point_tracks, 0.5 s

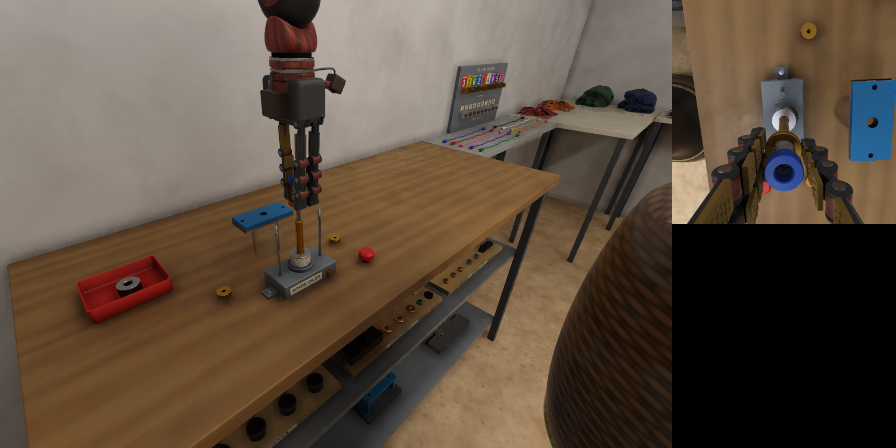R -65 -55 561, -2 87 49, -68 -37 64, 34. Camera 409, 1 -87 -49
0: (293.5, 117.7, 0.502)
1: (306.6, 195.4, 0.543)
2: (287.5, 185.7, 0.578)

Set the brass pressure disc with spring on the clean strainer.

0: (294.0, 133.6, 0.513)
1: (305.4, 207.8, 0.557)
2: (289.2, 198.9, 0.587)
